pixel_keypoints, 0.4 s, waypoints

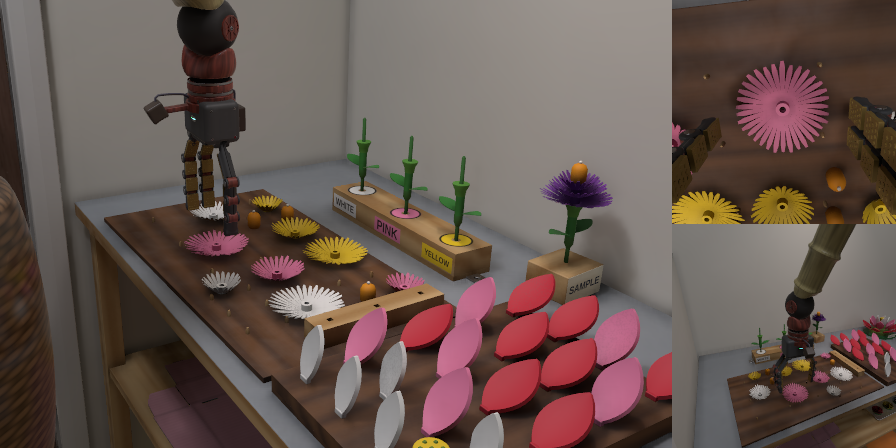R -181 -14 1162, -2 93 37, -50 -34 80, 109. Camera 489, 3 -93 -37

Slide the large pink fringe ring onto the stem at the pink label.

R378406512397543512366498511
